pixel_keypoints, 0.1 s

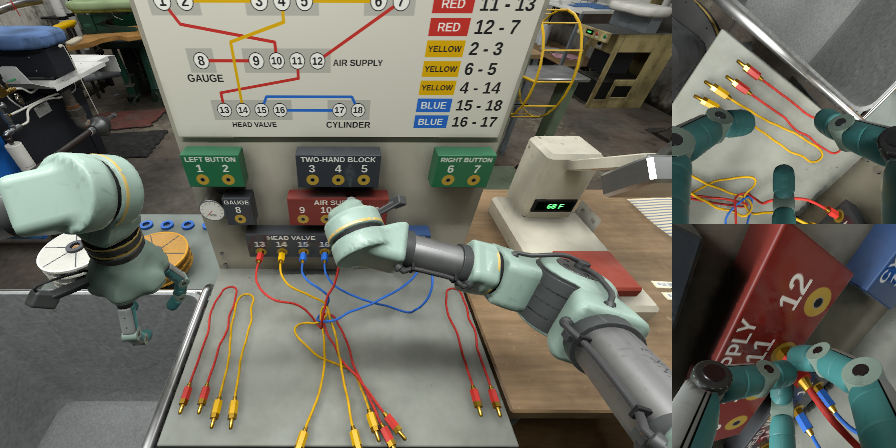R 29 -7 684, 0 -11 99, 0 99 11, 2, tips 0 2 138, 11 5 146, -11 5 146. L -286 137 505, -13 72 68, -93 -33 17, 49, tips 0 34 147, 28 -16 146, -28 -16 147. Base. Head 0 40. Camera 1531, 0 -76 -65

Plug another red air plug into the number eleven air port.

R516507493513478491513511496t500476508i509506500m492506500 L290556502290614506340648497t500512500i511493500m489493500 B500500500
